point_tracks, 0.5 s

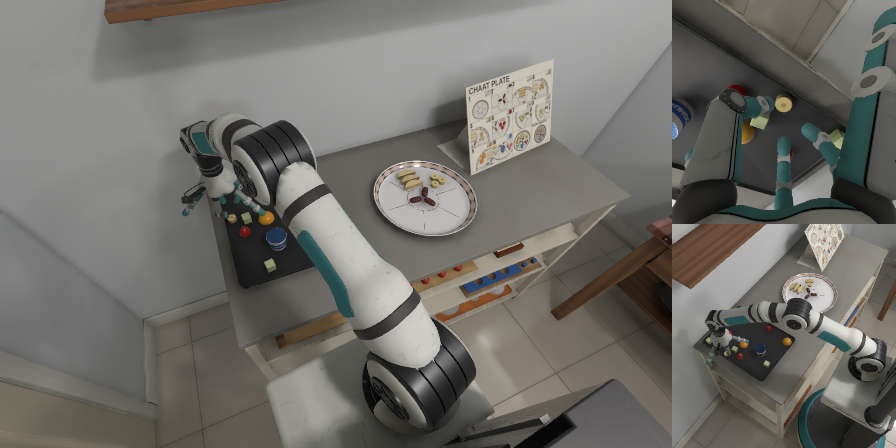R -331 -53 964, 0 61 79, -1 -79 61, 48, tips 0 -32 146, 113 -36 129, 19 26 147, -19 26 146, -113 -37 129. Base. Camera 1639, 0 -61 -79
0: (214.8, 177.1, 0.869)
1: (224.3, 214.2, 0.943)
2: (228.8, 197.3, 0.984)
3: (0.000, -0.032, 0.146)
4: (0.113, -0.036, 0.129)
5: (0.019, 0.026, 0.147)
6: (-0.019, 0.026, 0.146)
7: (-0.113, -0.037, 0.129)
base: (0.000, 0.000, 0.000)

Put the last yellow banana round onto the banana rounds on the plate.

0: (218.3, 184.0, 0.890)
1: (227.7, 218.5, 0.967)
2: (231.3, 204.1, 1.002)
3: (0.000, -0.028, 0.146)
5: (0.016, 0.022, 0.147)
6: (-0.016, 0.022, 0.146)
7: (-0.112, -0.036, 0.130)
